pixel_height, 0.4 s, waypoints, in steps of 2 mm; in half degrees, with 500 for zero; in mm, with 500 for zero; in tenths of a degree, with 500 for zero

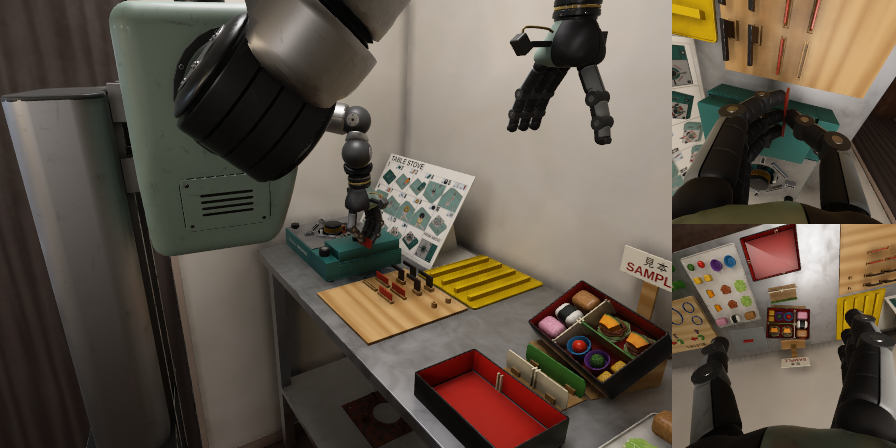R 335 98 671, 0 100 0, -34 0 94, 126, tips 0 -75 145, 23 74 147, 0 74 147, -23 74 147. L 68 445 1109, 9 99 6, -82 10 -56, 0, tips 0 9 144, 23 -6 147, 0 -7 146, -23 -6 146. Base. Camera 1432, -1 34 94, 100 3 0

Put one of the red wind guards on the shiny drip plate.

R559125667i500500500m500500500r500500500 L348211503500459501500t500485493i500509496m500506497r500509496 B500500500
